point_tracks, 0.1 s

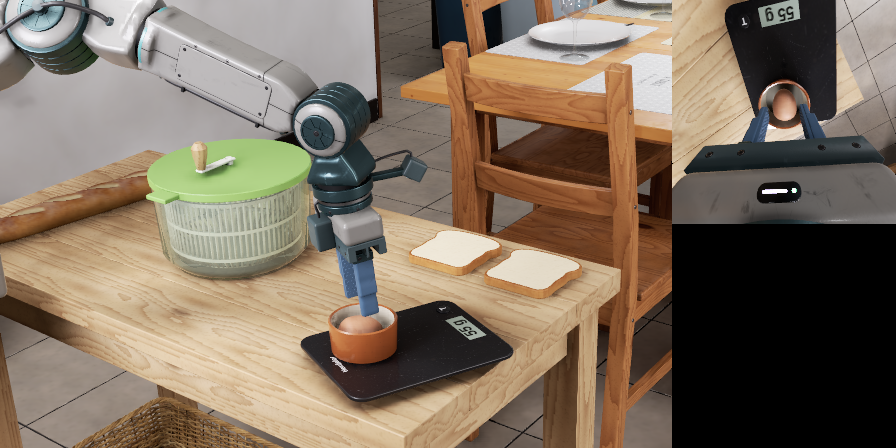R 29 85 1336, 15 90 41, 33 34 -88, 44. Camera 689, -6 -92 -39
0: (344.7, 203.4, 1.287)
1: (350.3, 284.1, 1.365)
2: (369.3, 305.5, 1.308)

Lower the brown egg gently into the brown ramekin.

0: (344.3, 201.4, 1.286)
1: (349.8, 282.3, 1.363)
2: (368.9, 303.7, 1.307)
